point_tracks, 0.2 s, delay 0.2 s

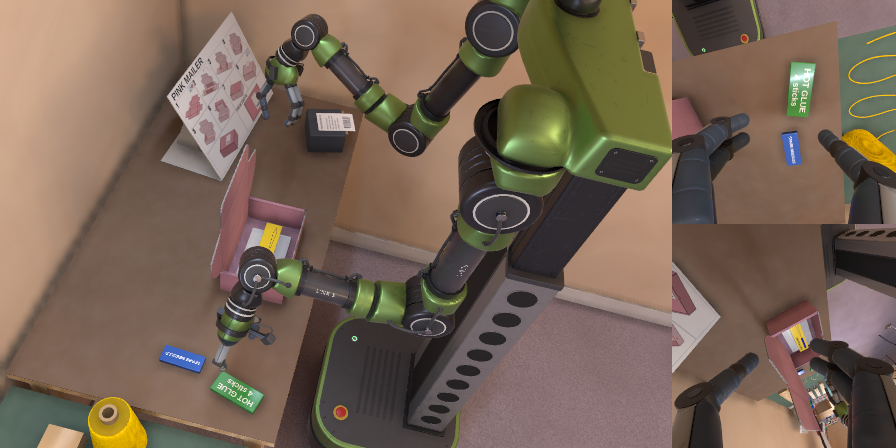R -150 -277 1582, -11 91 41, 88 28 -39, 55, tips 0 -36 145, 12 36 146, -12 36 147. L -215 266 1309, -14 59 79, -48 66 -58, 75, tips 0 47 145, 12 -45 147, -12 -45 146. Base. Camera 1372, 14 -60 -79
0: (280.7, 69.2, 1.533)
1: (265.2, 112.8, 1.597)
2: (289.5, 119.1, 1.568)
3: (0.000, -0.036, 0.145)
4: (0.012, 0.036, 0.146)
5: (-0.012, 0.036, 0.147)
10: (235.1, 321.2, 1.213)
11: (221.7, 364.8, 1.281)
12: (247.1, 330.3, 1.336)
13: (0.000, 0.047, 0.145)
14: (0.012, -0.045, 0.147)
15: (-0.012, -0.045, 0.146)
base: (0.000, 0.000, 0.000)

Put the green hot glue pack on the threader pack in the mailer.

0: (280.8, 69.1, 1.534)
1: (265.2, 112.7, 1.597)
2: (289.6, 119.0, 1.568)
3: (0.000, -0.037, 0.146)
4: (0.012, 0.037, 0.146)
5: (-0.012, 0.035, 0.146)
10: (230.8, 347.8, 1.254)
11: (218.3, 389.0, 1.322)
12: (242.8, 354.2, 1.377)
14: (0.012, -0.046, 0.147)
15: (-0.012, -0.045, 0.147)
